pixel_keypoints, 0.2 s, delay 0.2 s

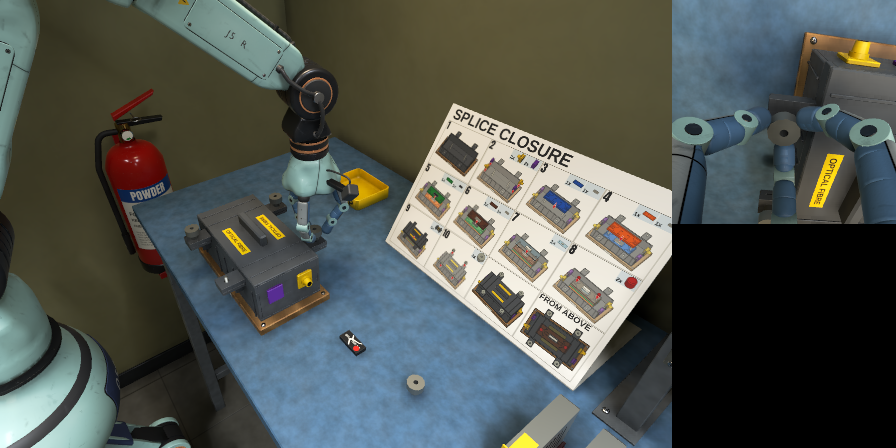R -38 8 771, 2 80 60, -97 15 -17, 24, tips 0 -20 146, 17 10 146, -17 10 146. Base. Camera 581, -2 -80 -60

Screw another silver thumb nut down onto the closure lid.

R474417501485506496471506506t500510496i487493493m512493493 B500500500
